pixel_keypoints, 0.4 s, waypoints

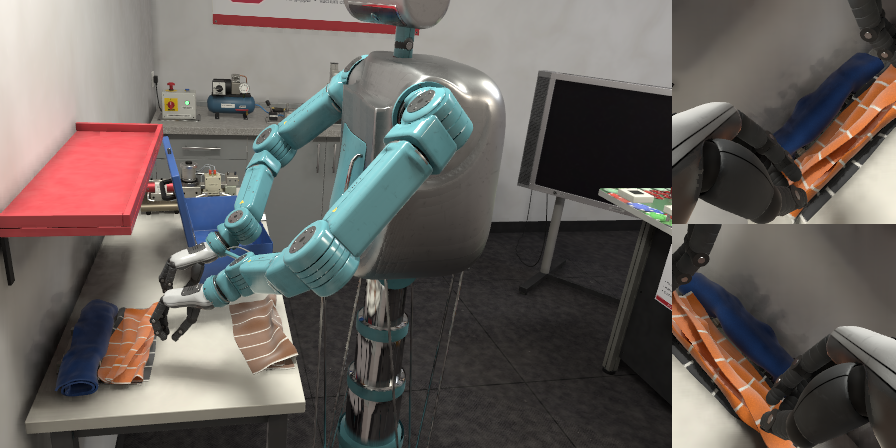R -372 164 1354, -35 90 24, -86 -22 -45, 6, tips 15 36 125, 21 57 126, 4 58 126. L -342 226 1206, -37 86 34, 93 34 14, 6, tips 15 -36 125, 21 -57 125, 4 -57 125. Base. Camera 768, 6 -93 -37

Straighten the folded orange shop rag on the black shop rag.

R356535500348606501334602499t500500500i500500500m500500500 L295607464303687467280685462t500509500i500491500m500491500
